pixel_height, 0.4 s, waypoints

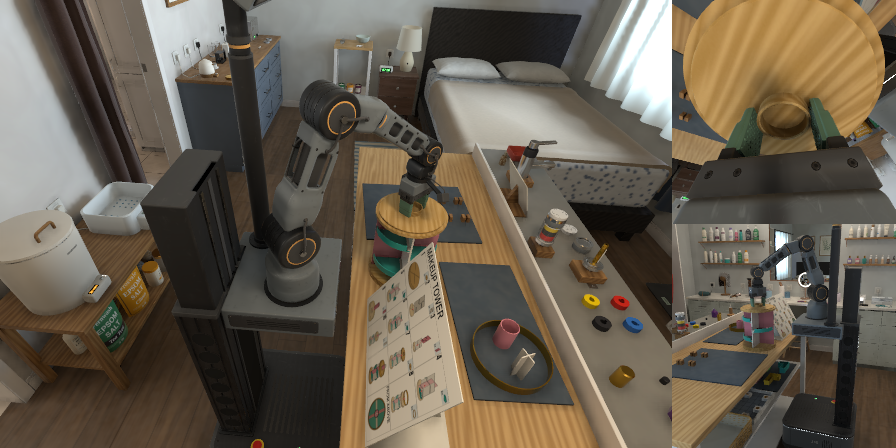R 251 628 849, 1 100 -1, -75 0 -66, 58. Base. Camera 900, 2 64 77, 100 -3 0

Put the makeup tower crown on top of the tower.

R412206271500500500513 B500500500
